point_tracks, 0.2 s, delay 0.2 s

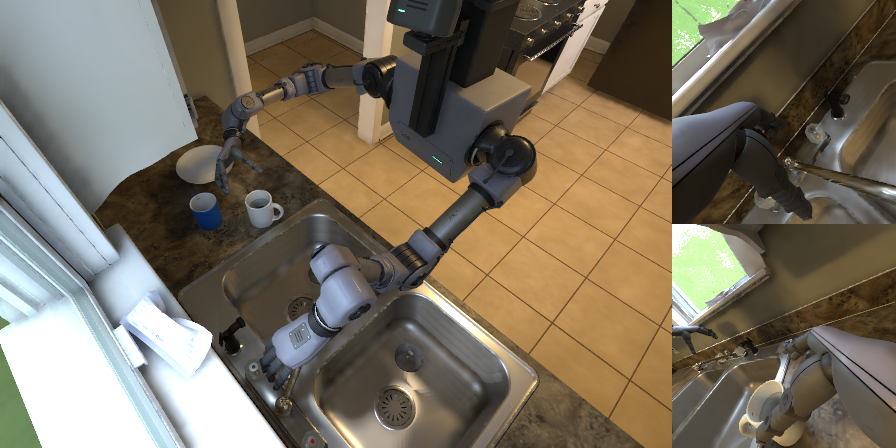R -278 -135 1141, 59 80 -8, -75 51 -42, 96, tips 15 -12 123, 26 105 124, 5 106 125, -16 106 122, -40 103 103. L -82 261 774, -1 62 79, 92 -30 25, 96, tips 15 12 123, 26 -106 124, 5 -106 126, -16 -106 122, -40 -102 103. Base. Camera 950, 1 -62 -78
0: (219.3, 146.5, 1.151)
1: (258.2, 169.1, 1.166)
2: (225.3, 187.0, 1.117)
3: (0.015, -0.012, 0.123)
4: (0.026, 0.105, 0.124)
5: (0.005, 0.106, 0.125)
6: (-0.016, 0.106, 0.122)
7: (-0.040, 0.103, 0.103)
10: (289.6, 327.5, 0.680)
11: (321.0, 340.5, 0.788)
12: (266.9, 362.4, 0.759)
13: (0.015, 0.012, 0.123)
14: (0.026, -0.106, 0.124)
15: (0.005, -0.106, 0.126)
16: (-0.016, -0.106, 0.122)
17: (-0.040, -0.102, 0.103)
base: (0.000, 0.000, 0.000)

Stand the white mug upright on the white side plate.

0: (218.3, 146.6, 1.166)
1: (256.8, 168.9, 1.180)
2: (224.2, 186.6, 1.131)
10: (289.6, 327.6, 0.679)
11: (321.0, 340.6, 0.788)
12: (266.8, 362.5, 0.759)
14: (0.026, -0.106, 0.125)
